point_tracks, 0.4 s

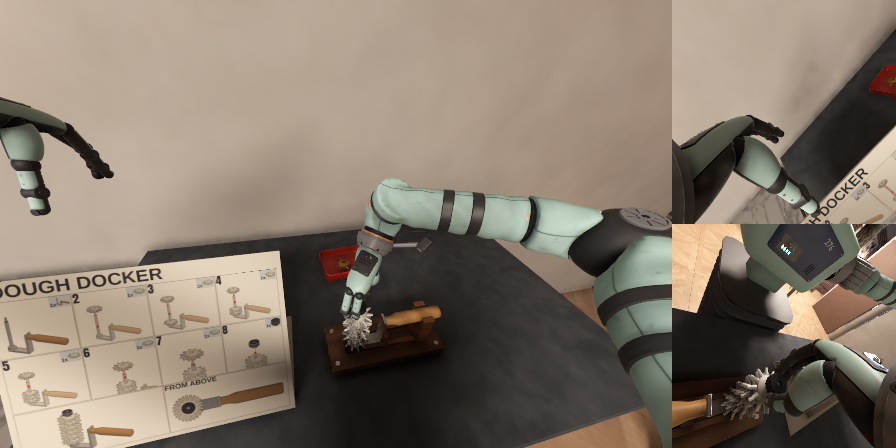R 44 157 428, -3 82 57, -59 45 -67, 24, tips 12 20 104, 20 57 105, 6 57 105. L -331 -48 285, -3 82 58, 14 57 -81, 81, tips 13 10 103, 18 -89 104, 3 -90 105. Base. Camera 531, 3 -82 -58
0: (364.9, 259.6, 0.359)
1: (363.8, 297.2, 0.443)
2: (351.6, 313.3, 0.413)
3: (0.012, 0.020, 0.104)
4: (0.020, 0.057, 0.105)
5: (0.006, 0.057, 0.105)
10: (-6.0, 71.7, 0.215)
11: (37.8, 205.8, 0.244)
12: (102.0, 170.4, 0.325)
13: (0.013, 0.010, 0.103)
14: (0.018, -0.089, 0.104)
15: (0.003, -0.090, 0.105)
base: (0.000, 0.000, 0.000)

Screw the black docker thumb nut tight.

0: (364.9, 259.8, 0.359)
1: (364.6, 303.3, 0.432)
2: (351.8, 307.3, 0.424)
3: (0.014, 0.032, 0.102)
4: (0.019, 0.051, 0.104)
5: (0.005, 0.052, 0.104)
10: (-5.2, 71.2, 0.215)
11: (38.4, 205.6, 0.244)
12: (102.5, 170.2, 0.325)
